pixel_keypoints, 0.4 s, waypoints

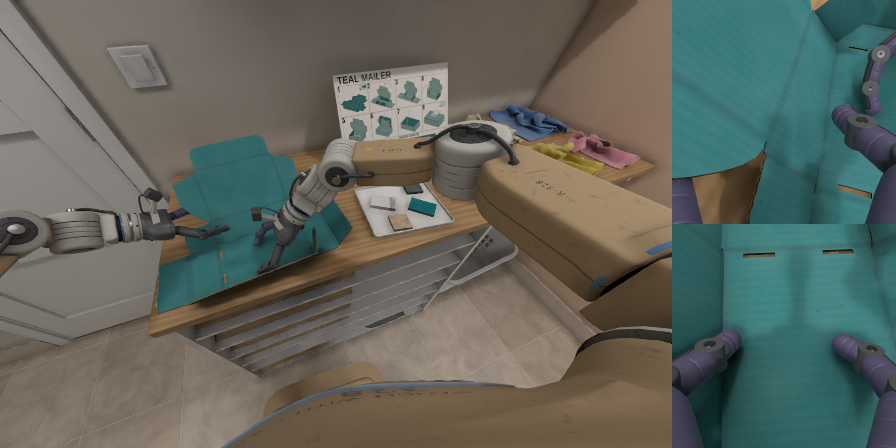R -187 78 547, -64 65 41, -33 -72 61, 67, tips 0 -40 145, 0 44 146. L -306 -12 571, 69 -12 71, 65 52 -55, 70, tips 0 44 146, 0 -43 147. Base. Camera 482, 0 -65 -76

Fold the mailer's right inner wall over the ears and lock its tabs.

R451502509427574505422528512t500498501i500497500 L318516458386526449376494459t500500500i500500500 B500500500
